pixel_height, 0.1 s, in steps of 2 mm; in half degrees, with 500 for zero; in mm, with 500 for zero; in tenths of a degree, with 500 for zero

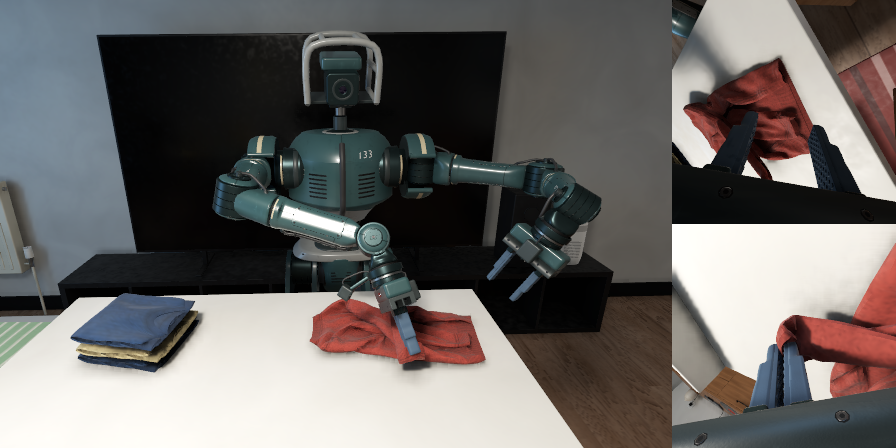R 133 460 631, 31 80 -52, -7 57 82, 3. L 343 403 759, -47 87 15, 56 43 -71, 49. Base. Camera 1373, 0 33 94, 100 1 0

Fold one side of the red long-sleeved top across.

R410346457500501499498 L507278492505487499503 B500500500
